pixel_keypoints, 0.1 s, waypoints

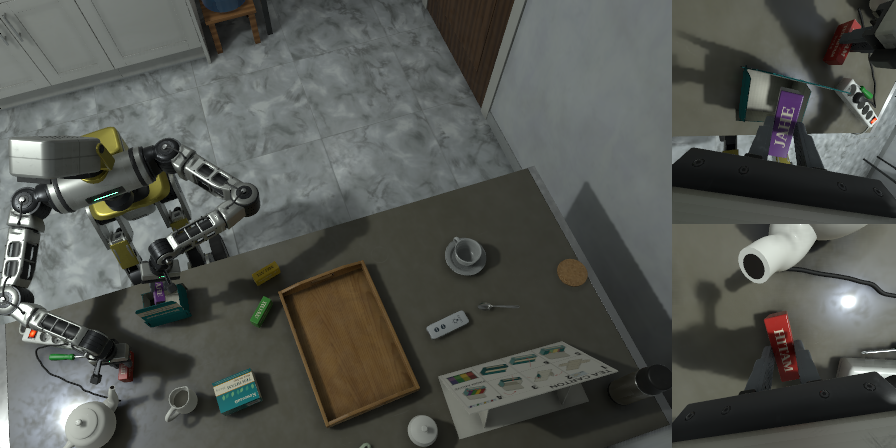R -680 446 1742, 5 51 86, -99 12 -1, 28. L -560 200 1730, -29 58 76, -91 9 -41, 28. Base. Camera 1784, -4 -44 -90

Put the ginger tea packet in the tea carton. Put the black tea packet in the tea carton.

R272690500294706500282708500 L324565501315596502328594500 B500500500
